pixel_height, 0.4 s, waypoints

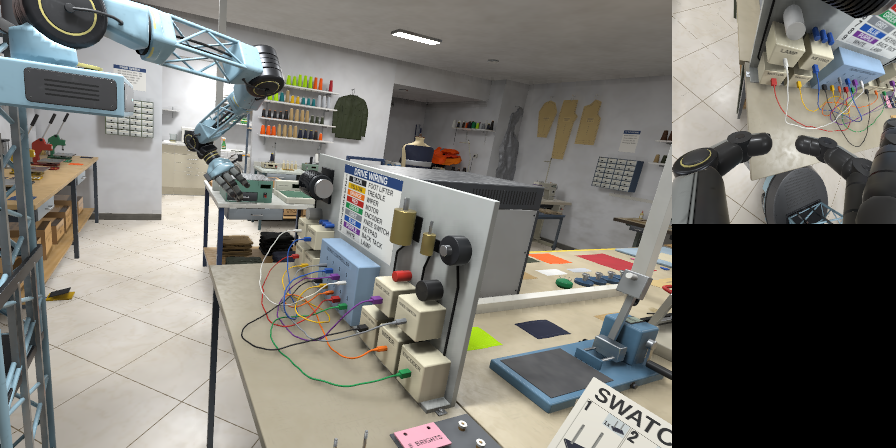R -335 295 1446, 66 73 -15, 21 -38 -90, 27, tips 0 -26 158, 30 125 157, 0 24 160, -30 125 157. Base. Camera 565, 3 24 97, 99 -11 0

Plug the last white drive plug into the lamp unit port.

done
